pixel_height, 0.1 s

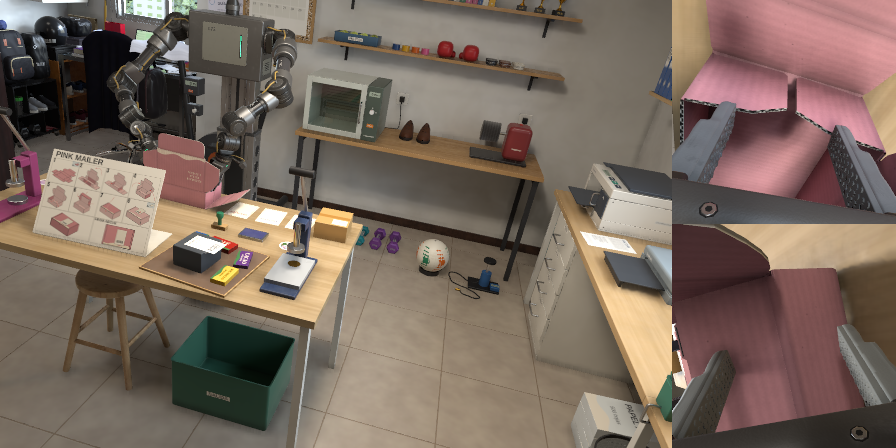R -647 816 2069, 55 66 -52, -68 71 18, 76. L -410 832 2025, -26 97 5, -17 0 -98, 69. Base. Camera 914, 5 42 90, 99 -13 0

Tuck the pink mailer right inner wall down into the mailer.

R163175084501502516501 L213186073500499500501 B500500500
